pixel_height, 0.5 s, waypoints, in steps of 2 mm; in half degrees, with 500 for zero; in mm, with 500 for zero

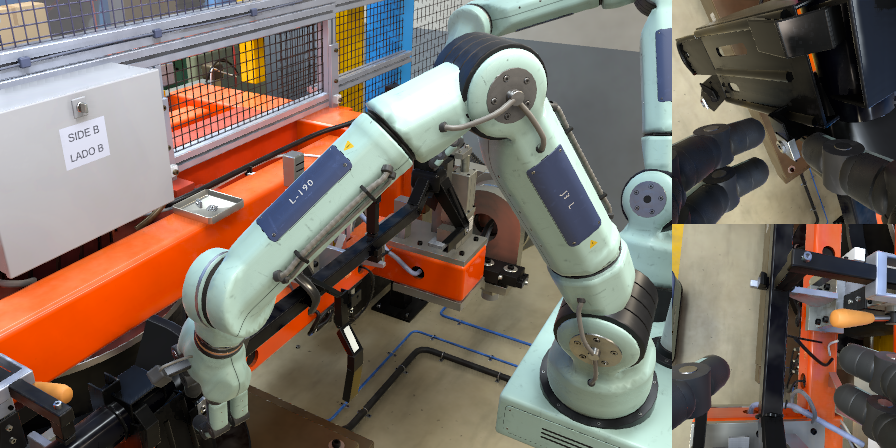R 169 498 1359, -39 91 -16, -81 -26 52, 75, tips 0 -50 176, 15 48 178, -15 48 178. L -188 634 727, -26 88 39, -58 -47 67, 24, tips 0 24 177, 15 -23 178, -15 -22 178. Camera 1651, 0 44 90, 100 0 0

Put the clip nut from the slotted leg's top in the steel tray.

R415149576500500500501t500500500i500500500m500500500 L200411497500500500497t500500500i500503500m500503500
